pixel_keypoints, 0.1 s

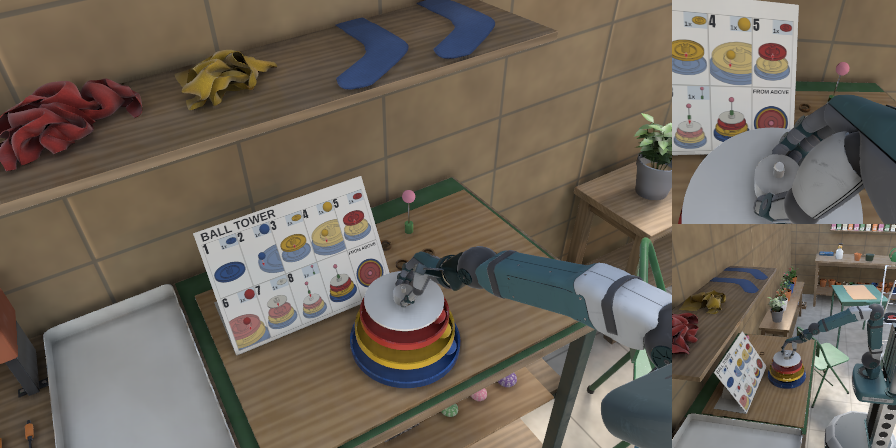R 143 142 1202, -48 68 55, 2 -62 78, 40, tips 13 17 124, 21 71 126, 4 72 126. Base. Camera 1050, -9 -78 -63

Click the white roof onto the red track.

R598542498567615495565580502t501494499i500507499m500508499 B500500500
